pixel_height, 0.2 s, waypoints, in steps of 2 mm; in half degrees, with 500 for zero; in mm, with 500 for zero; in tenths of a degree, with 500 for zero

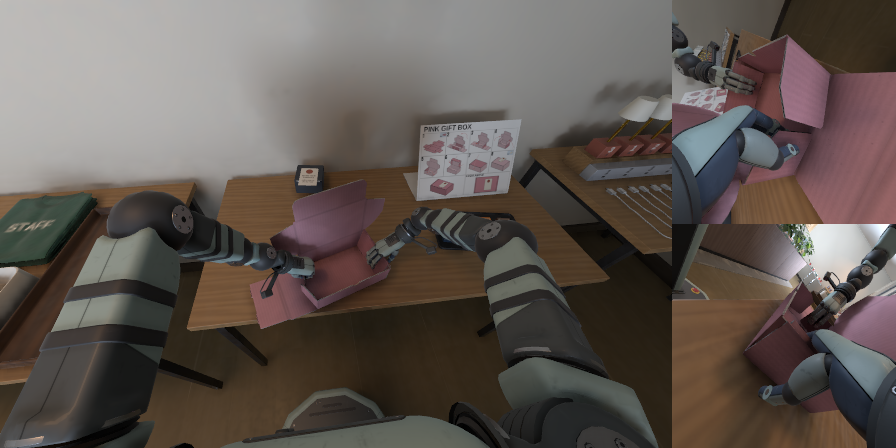R 151 687 415, -15 99 -6, -92 -16 -36, 51, tips 12 8 104, 18 71 105, 3 72 105, -11 73 102. L -102 682 363, -8 97 23, -99 -5 -14, 0, tips 14 -33 103, 18 -43 104, 7 -41 104, -10 -45 100. Base. Camera 1517, 0 76 65, 100 0 0

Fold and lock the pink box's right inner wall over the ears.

R382263416499513502509t500494500i500505500m500505500r500504500 L303275416499500500500t502473485i499516492m497509495r500499500 B500500500
